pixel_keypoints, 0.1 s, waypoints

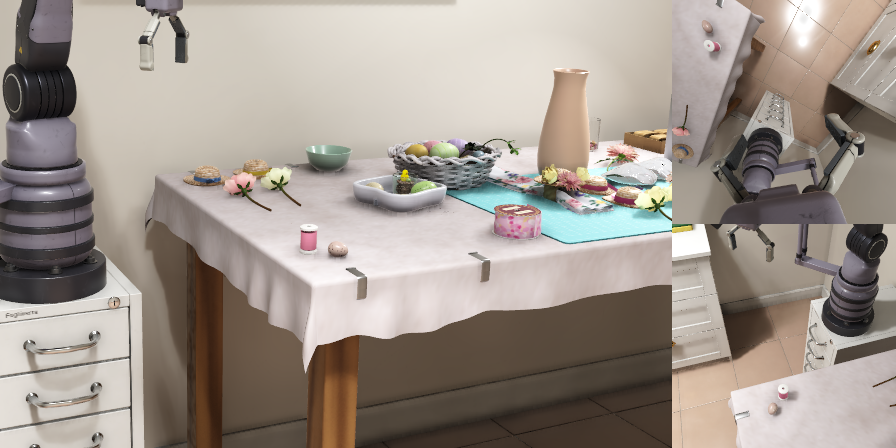R -236 -217 1440, -3 96 27, -31 24 -92, 92. Camera 480, 3 -96 -27

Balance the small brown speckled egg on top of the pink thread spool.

R328138500346259498311271502
